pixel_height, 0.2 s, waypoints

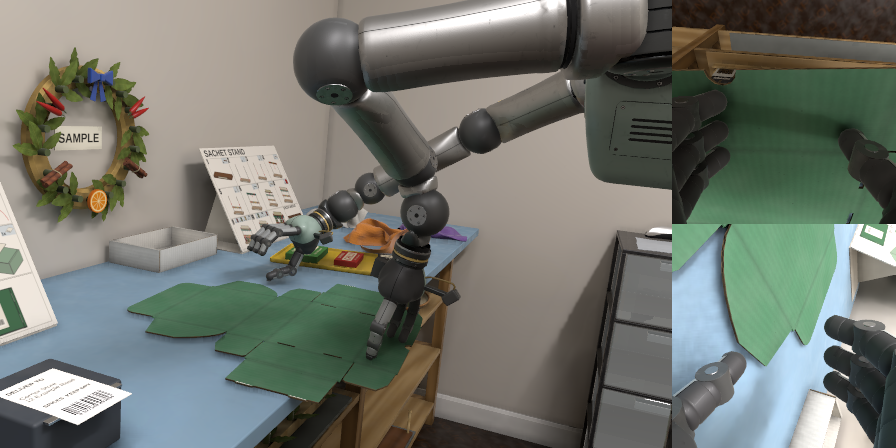R -125 333 1280, -68 50 -54, -39 -87 -30, 56, tips 0 -37 145, 23 36 147, 0 36 147, -23 36 147. L 111 370 969, -18 97 14, -40 5 -91, 79, tips 0 49 145, 23 -48 146, 0 -48 147, -23 -48 147. Base. Camera 391, 2 18 98, 100 -8 0

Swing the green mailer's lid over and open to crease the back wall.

R259264057500500500499t500499500i500499500m500499500r500499500 L382343010500500500501t500500500i500499500m500500500r500500500 B500500500
